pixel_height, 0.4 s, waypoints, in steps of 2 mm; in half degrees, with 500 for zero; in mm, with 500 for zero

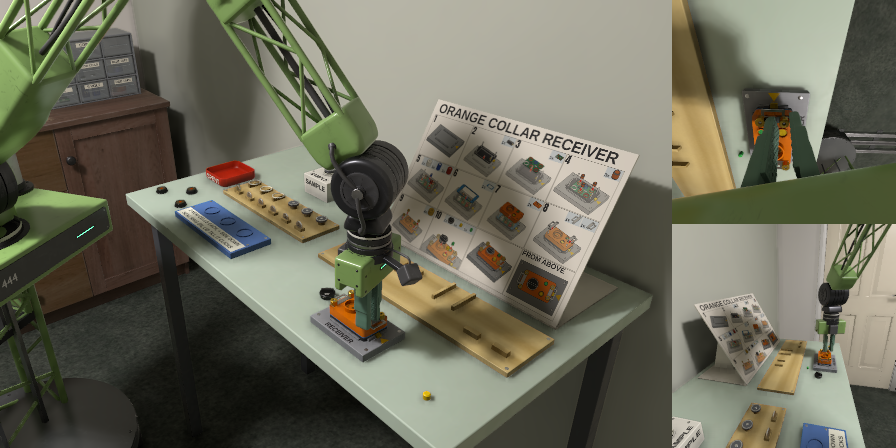R 42 551 728, 0 100 0, -56 0 -83, 16. Camera 1410, -1 46 89, 100 1 0

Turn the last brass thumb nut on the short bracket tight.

R367323430500500500484
